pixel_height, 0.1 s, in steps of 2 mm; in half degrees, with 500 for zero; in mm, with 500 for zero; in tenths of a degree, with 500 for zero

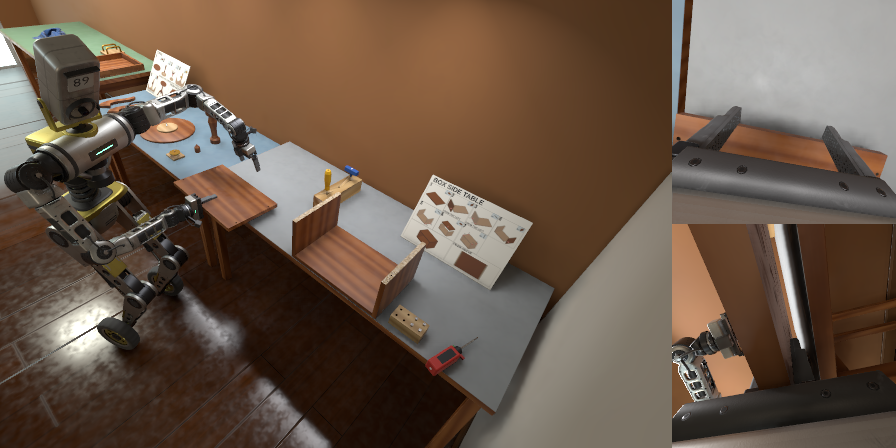R -451 996 1229, 67 3 74, -2 100 -2, 18. L -322 914 1415, 16 97 18, 75 0 -67, 108. Base. Camera 1780, 6 66 75, 100 -9 0

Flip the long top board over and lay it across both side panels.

R209199406502512497482 L249163433 B500500500
